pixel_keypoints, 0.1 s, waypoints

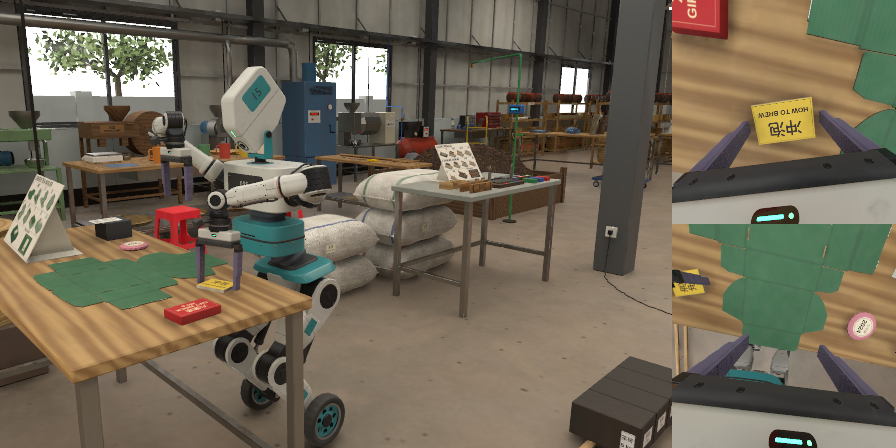R -557 -102 1980, 0 98 21, -73 -14 67, 128. L -363 182 1735, -4 99 13, -89 -10 45, 128. Base. Camera 556, 0 -98 -21

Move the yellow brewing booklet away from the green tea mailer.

R340405500 L383529500368582496397591504 B500500500
